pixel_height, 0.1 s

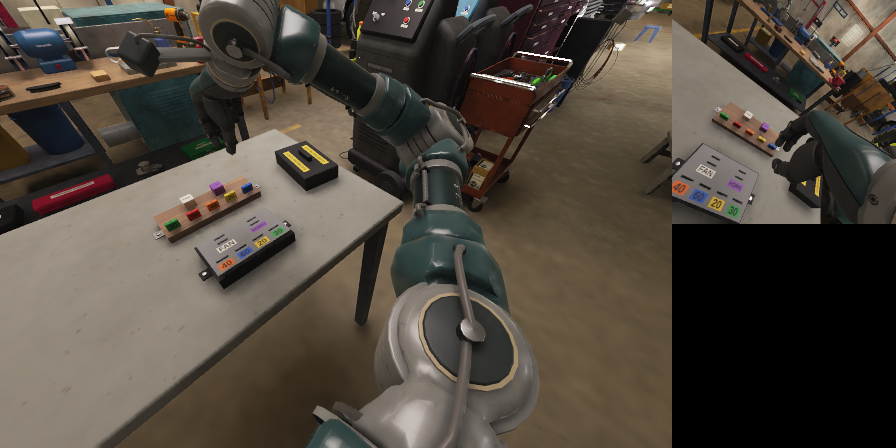R -197 217 407, -8 99 7, -70 -11 71, 18, tips 15 30 125, 24 62 126, 6 63 126, -10 40 67, -21 39 60. Base. Camera 460, 0 72 69, 100 0 0

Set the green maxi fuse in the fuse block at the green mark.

R224141243500500500495t500502500i500499500m500499500r500500499l500499500
